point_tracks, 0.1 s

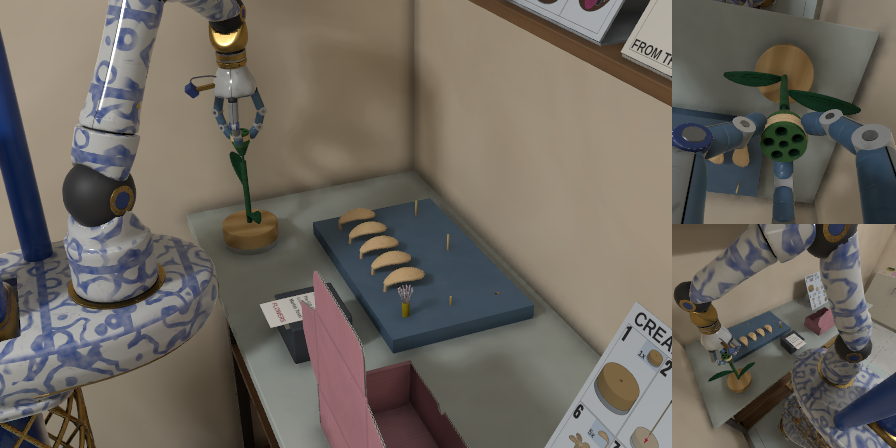R -196 -183 1786, 5 87 49, 3 -49 87, 32, tips 0 -24 146, 21 12 146, -21 11 146. Base. Camera 958, -4 -87 -49
0: (232.7, 77.5, 1.728)
1: (237.5, 138.6, 1.763)
2: (240.8, 128.4, 1.809)
3: (0.000, -0.024, 0.146)
4: (0.021, 0.012, 0.146)
5: (-0.021, 0.011, 0.146)
base: (0.000, 0.000, 0.000)

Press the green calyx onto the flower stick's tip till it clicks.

0: (232.9, 79.0, 1.730)
1: (238.1, 138.6, 1.771)
2: (240.5, 131.2, 1.804)
3: (0.000, -0.004, 0.137)
4: (-0.004, -0.001, 0.132)
5: (0.005, -0.004, 0.130)
